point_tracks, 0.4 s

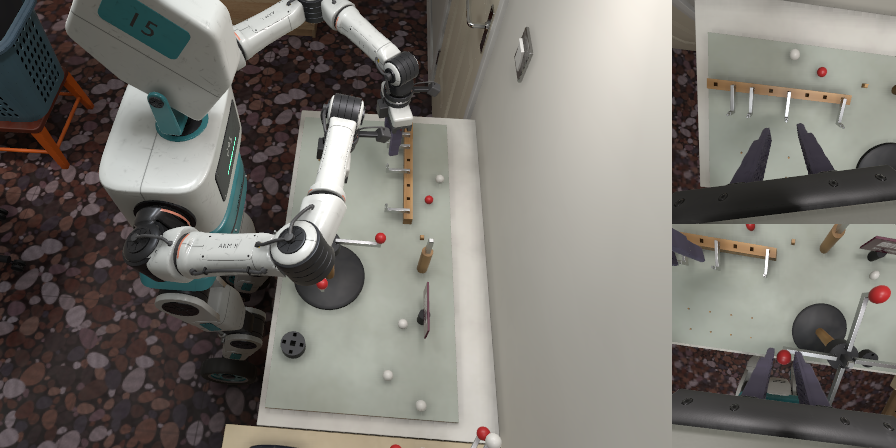R -8 -83 1186, -10 49 87, -7 87 -50, 33. L 146 -214 1363, 0 50 86, 19 85 -49, 44. Base. Camera 1235, 0 -50 -87
0: (337.0, 155.8, 1.082)
1: (332.5, 177.7, 1.199)
2: (330.8, 196.6, 1.173)
10: (394.4, 111.1, 1.259)
11: (393.0, 151.7, 1.347)
12: (387.2, 133.2, 1.379)
base: (0.000, 0.000, 0.000)

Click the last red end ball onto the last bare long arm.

0: (337.2, 154.2, 1.077)
1: (332.8, 175.5, 1.195)
2: (330.9, 195.9, 1.168)
10: (395.6, 112.7, 1.259)
11: (394.3, 153.1, 1.347)
12: (388.5, 134.5, 1.378)
